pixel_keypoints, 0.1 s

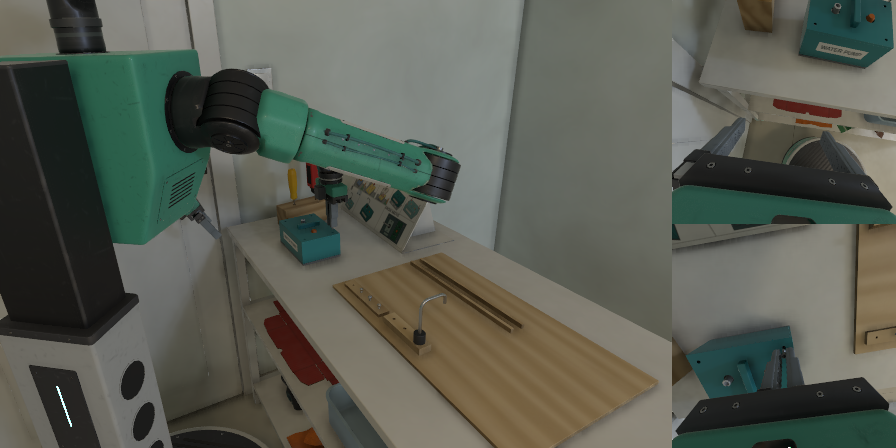R -11 -6 1275, 3 92 39, 45 34 -83, 8. L -364 8 1302, 49 67 56, 46 34 -82, 110. Base. Camera 610, -3 -92 -40

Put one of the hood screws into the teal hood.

R494437501494496499496499504 L347460500 B500500500
